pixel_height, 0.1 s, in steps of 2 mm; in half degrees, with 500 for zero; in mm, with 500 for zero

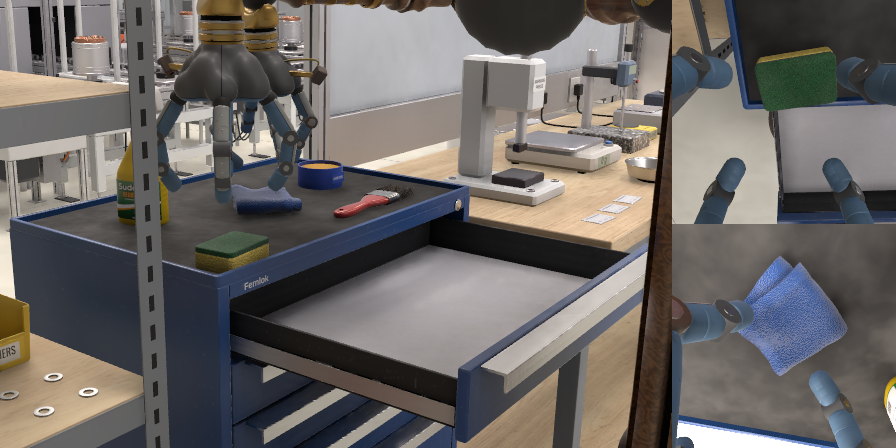R -116 301 1511, 4 100 7, -95 6 -30, 75, tips 0 -47 179, 146 0 158, 0 47 179, -146 0 158. L -147 271 1199, 0 100 -1, -10 1 100, 115, tips 0 67 179, 67 0 179, 0 -67 179, -67 0 179. Camera 1356, 0 27 96, 100 -1 0

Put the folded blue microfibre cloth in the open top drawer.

R261157525494514504500t500500500i500500500m500500500r499500500 L223178542500500500501t500500500i500500500r500500500
